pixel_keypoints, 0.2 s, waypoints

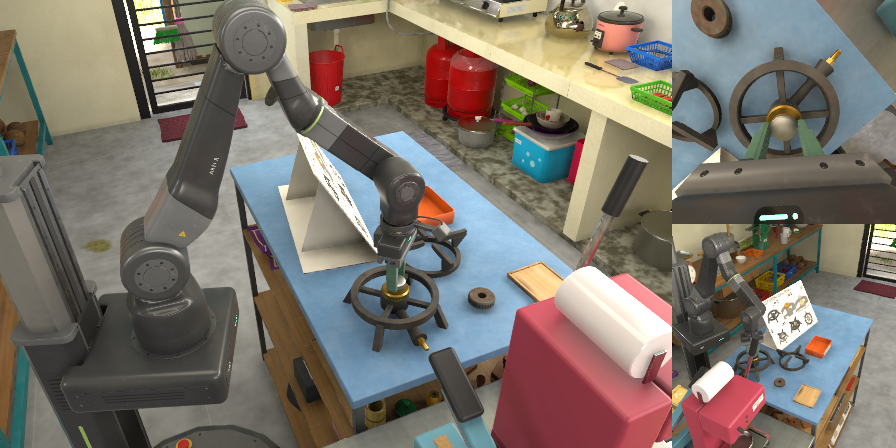R 123 111 1140, 3 82 57, -39 53 -75, 39. Base. Camera 839, -3 -82 -57

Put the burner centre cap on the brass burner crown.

R560513505564567511552601498 B500500500
